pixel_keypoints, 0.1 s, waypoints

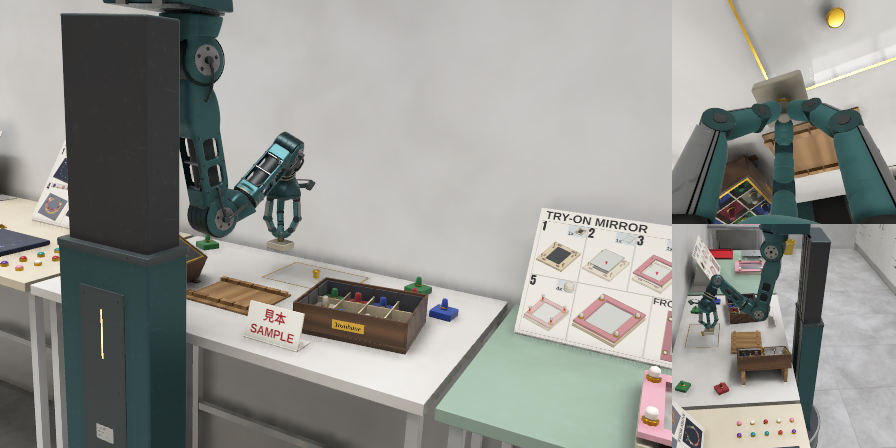R -146 20 1667, -6 97 23, 18 24 -95, 7, tips 0 -12 152, 10 6 153, -10 6 152. Base. Camera 538, 6 -97 -23

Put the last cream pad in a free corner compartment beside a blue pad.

R462450480460516478460518482t500515492i480488486m519489487 B501500500
